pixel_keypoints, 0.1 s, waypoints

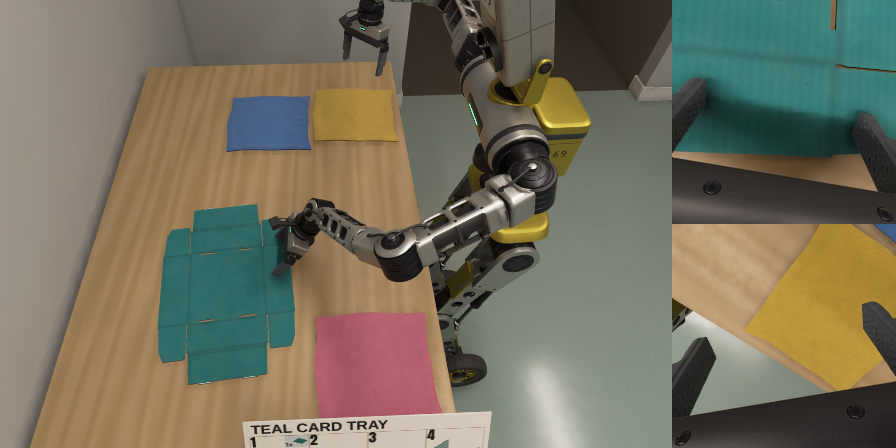R 76 -460 1429, -11 71 70, -75 -52 40, 110. L -154 78 1345, -56 51 65, -1 -79 61, 110. Base. Camera 1128, 0 -61 -79

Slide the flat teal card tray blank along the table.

R532198501543272501507247500 L479482532458488532456548530 B500500500
